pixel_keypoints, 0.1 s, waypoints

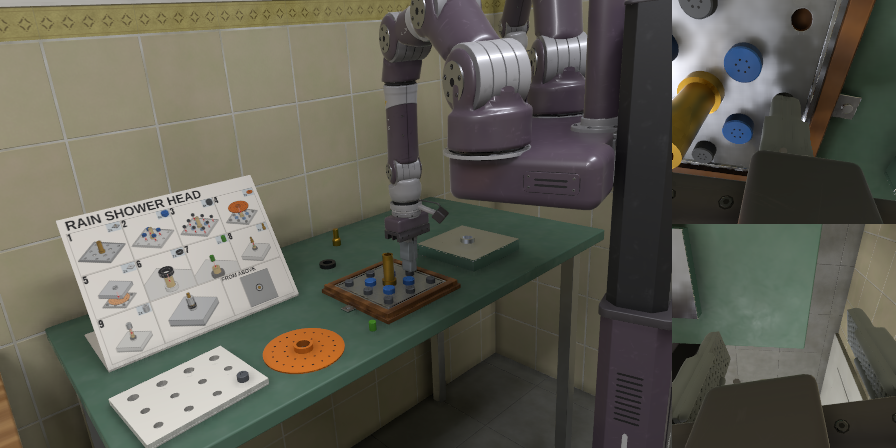R 487 -309 1435, 10 95 31, 61 -30 73, 94. L 168 94 1192, 10 95 30, 78 -26 56, 0. Base. Camera 510, -10 -95 -31

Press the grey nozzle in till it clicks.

R675264501667336500682327500 L567470494579540503562552486 B500500500
